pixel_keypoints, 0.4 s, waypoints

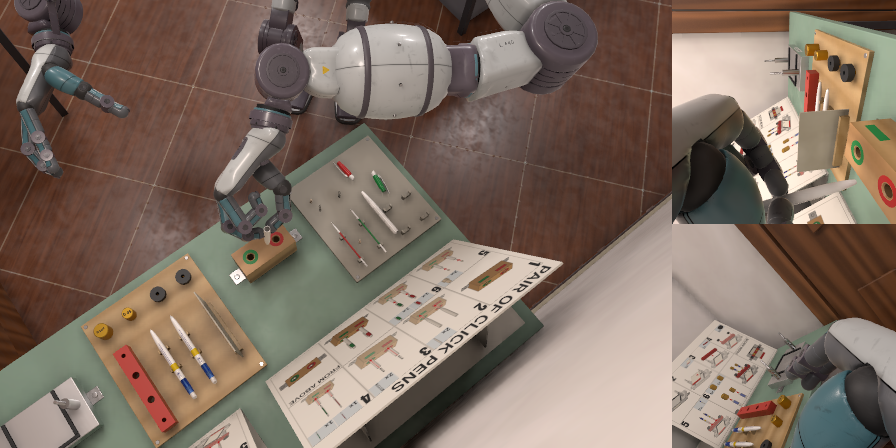R -415 -144 984, 70 71 2, -68 68 -26, 119, tips 21 -14 152, 30 130 154, 6 130 155. L -109 19 945, 37 89 25, 87 -43 24, 0, tips 24 -45 133, 27 -69 136, 9 -55 79. Base. Camera 1838, 0 -34 -94

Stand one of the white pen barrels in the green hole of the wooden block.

R199292499t500500500i500500500m500500500 L381425525417525501405533501t501496498i501504498m500500500 B500500500
